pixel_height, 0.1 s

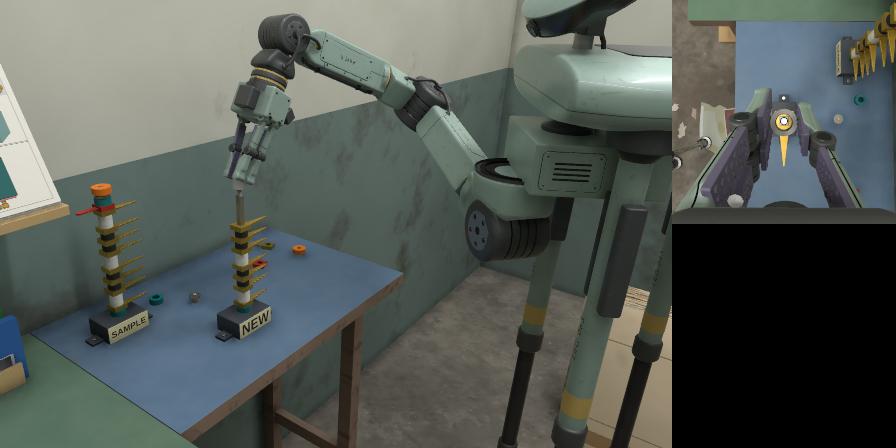R -158 297 935, -29 87 -39, -81 0 59, 20. Base. Camera 608, 1 39 92, 100 -3 0

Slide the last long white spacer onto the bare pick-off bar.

R237173305500500500492 B500500500
